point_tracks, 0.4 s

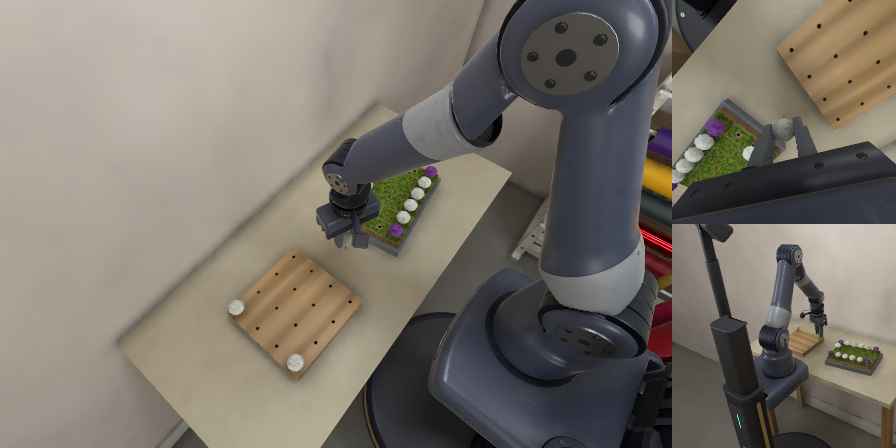R 22 29 739, 0 52 85, -88 41 -25, 28. Base. Camera 770, -1 -52 -86
0: (347.5, 204.2, 0.636)
1: (355.4, 232.1, 0.745)
2: (335.6, 241.6, 0.733)
base: (0.000, 0.000, 0.000)

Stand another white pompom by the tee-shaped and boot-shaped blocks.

0: (385.0, 178.2, 0.675)
1: (385.9, 208.8, 0.783)
2: (371.0, 215.9, 0.773)
